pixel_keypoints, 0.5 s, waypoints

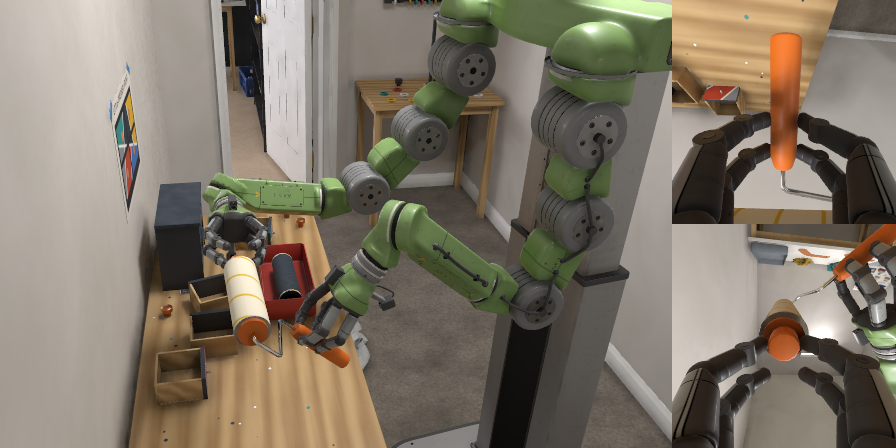R -171 52 1130, 24 45 -86, 97 -1 26, 30, tips 18 -22 147, 18 23 147, -18 23 147, -18 -22 147. L -44 193 1110, -61 75 24, 23 46 -86, 21, tips 18 18 145, 18 -19 146, -18 -19 146, -18 18 146. Base. Camera 938, 1 -88 -48

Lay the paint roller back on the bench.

R392497498391547502406540493t500515496i500479494m500481495r500519495 L516589500475671505472658494t500477489i501534482m500537478r500465480 B500500500
